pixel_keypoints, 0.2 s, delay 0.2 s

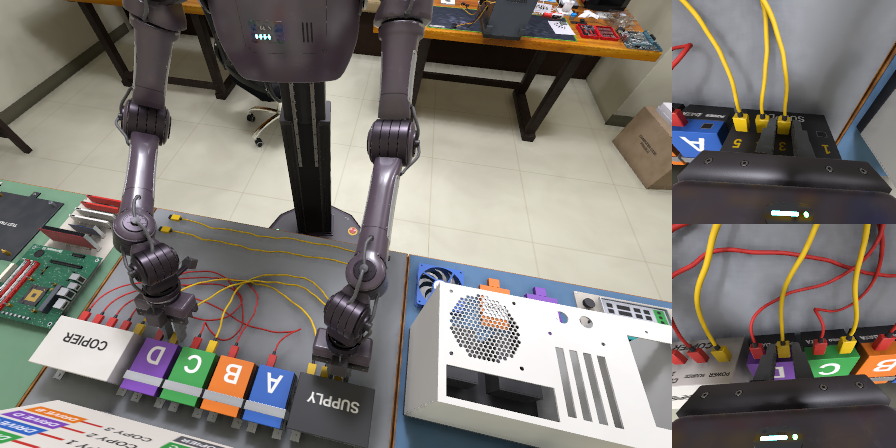R -367 252 710, -9 84 53, 98 18 -11, 22. L 7 321 666, -6 79 61, 98 17 -12, 22. Base. Camera 1540, 1 -58 -82

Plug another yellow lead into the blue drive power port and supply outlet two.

R328603492330657492347662492 L506672490514723490492715491 B500500500
